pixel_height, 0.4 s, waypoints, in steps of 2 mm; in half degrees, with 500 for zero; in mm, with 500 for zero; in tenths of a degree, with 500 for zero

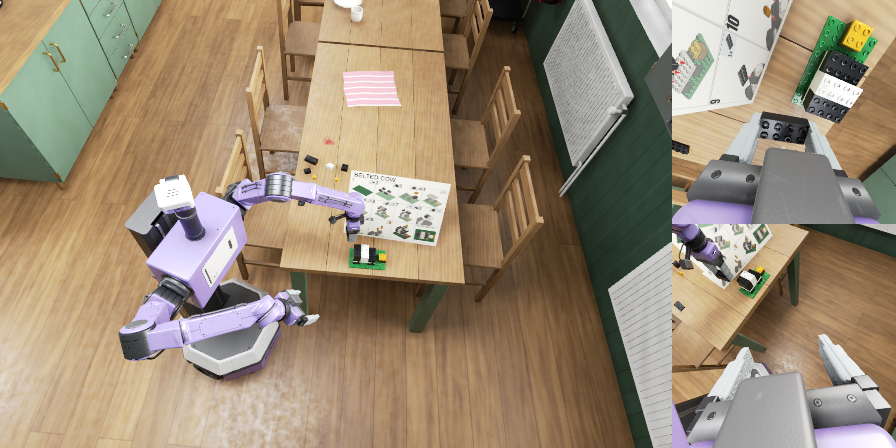R -48 1339 552, 51 76 40, 61 0 -79, 94. L 126 1567 983, 0 100 1, 12 1 -99, 62. Base. Camera 2431, 3 84 55, 100 -4 0

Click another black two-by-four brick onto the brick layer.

R304305546 L372244434499519499490 B500500500
